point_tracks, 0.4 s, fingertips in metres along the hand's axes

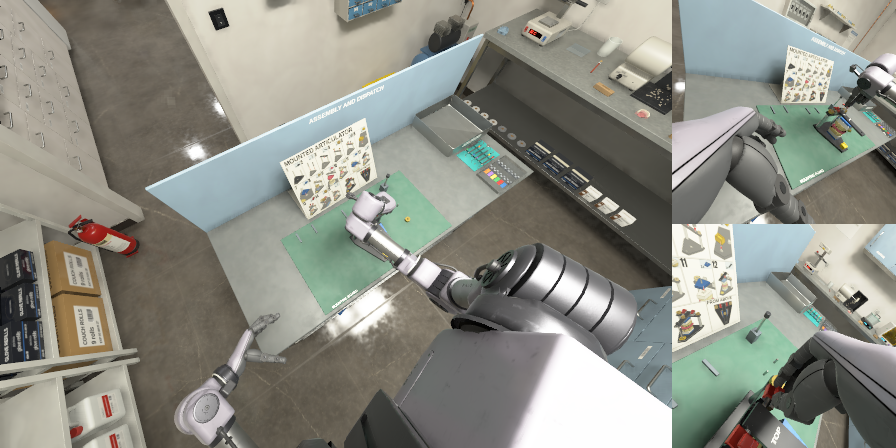R 159 -53 876, 0 41 91, 70 -65 29, 5, tips 15 37 123, 21 57 126, 5 56 126, -12 43 56, -28 41 51. L -165 325 641, 82 8 57, 32 76 -57, 96, tips 15 12 123, 26 -105 124, 5 -106 125, -16 -106 122, -40 -102 103. Base. Head -48 66. Camera 962, 0 -41 -91
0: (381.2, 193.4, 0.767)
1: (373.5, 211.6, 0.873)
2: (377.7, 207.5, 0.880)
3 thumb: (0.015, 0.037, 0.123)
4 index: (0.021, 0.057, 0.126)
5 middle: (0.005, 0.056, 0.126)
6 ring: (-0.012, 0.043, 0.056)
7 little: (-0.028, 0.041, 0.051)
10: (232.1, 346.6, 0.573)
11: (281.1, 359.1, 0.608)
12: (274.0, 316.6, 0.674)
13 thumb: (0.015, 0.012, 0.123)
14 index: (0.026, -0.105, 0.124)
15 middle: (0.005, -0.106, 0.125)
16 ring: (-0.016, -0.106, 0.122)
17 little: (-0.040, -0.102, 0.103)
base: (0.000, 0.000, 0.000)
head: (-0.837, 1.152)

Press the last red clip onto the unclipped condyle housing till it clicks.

0: (381.0, 194.3, 0.771)
1: (373.7, 211.8, 0.878)
2: (377.1, 208.6, 0.883)
3 thumb: (0.020, 0.067, 0.109)
4 index: (0.019, 0.038, 0.117)
5 middle: (0.005, 0.039, 0.116)
10: (232.1, 346.4, 0.573)
11: (281.2, 358.9, 0.608)
12: (274.0, 316.4, 0.674)
